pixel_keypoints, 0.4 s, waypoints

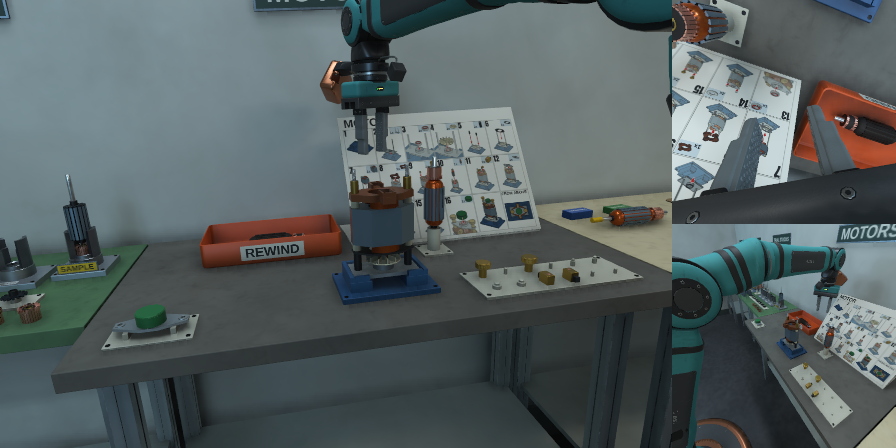R 70 -150 855, 5 96 28, -75 22 -63, 40. Base. Camera 313, -6 -96 -28

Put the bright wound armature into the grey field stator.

R586278475600375465572379490 B500500500
